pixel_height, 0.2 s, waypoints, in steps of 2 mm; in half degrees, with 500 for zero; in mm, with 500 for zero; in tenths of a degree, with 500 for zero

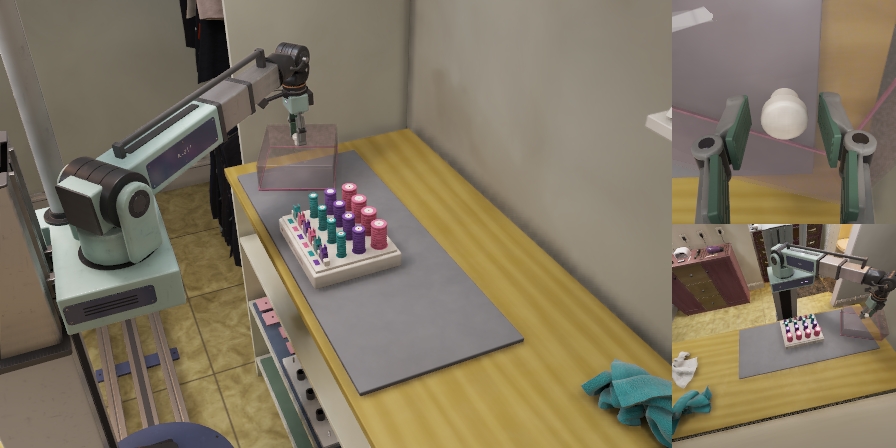R -133 881 1706, 0 100 0, -37 0 93, 47. Base. Camera 1854, -2 57 82, 100 3 0

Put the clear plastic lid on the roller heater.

R297135487500500500474 B500501500
